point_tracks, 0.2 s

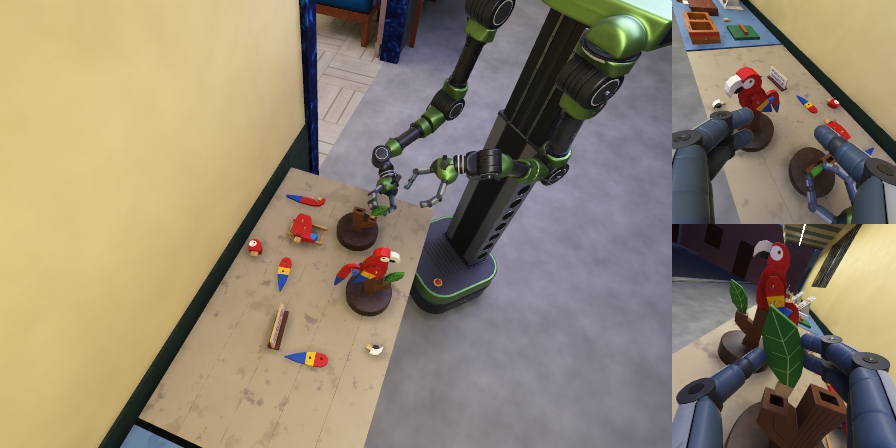R 164 -56 1483, -32 78 -54, -80 -53 -28, 32, tips 0 -25 145, 12 24 146, -12 25 146. L 256 -94 1261, -75 64 14, -57 -74 35, 59, tips 0 39 145, 12 -38 147, -12 -38 147. Base. Camera 1366, 2 -58 -82
0: (386.9, 184.7, 1.548)
1: (384.2, 211.7, 1.490)
2: (373.4, 204.1, 1.475)
3: (0.000, -0.025, 0.145)
4: (0.012, 0.024, 0.146)
5: (-0.012, 0.025, 0.146)
10: (445.5, 168.2, 1.245)
11: (407.6, 184.4, 1.275)
12: (423.7, 202.3, 1.247)
13: (0.000, 0.039, 0.145)
14: (0.012, -0.038, 0.147)
15: (-0.012, -0.038, 0.147)
base: (0.000, 0.000, 0.000)

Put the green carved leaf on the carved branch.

0: (386.9, 184.9, 1.550)
1: (382.7, 210.8, 1.490)
2: (375.0, 205.4, 1.479)
3: (0.000, -0.015, 0.143)
4: (0.012, 0.016, 0.144)
5: (-0.012, 0.017, 0.144)
10: (445.4, 168.2, 1.245)
11: (407.6, 184.4, 1.275)
12: (423.6, 202.3, 1.248)
14: (0.012, -0.037, 0.147)
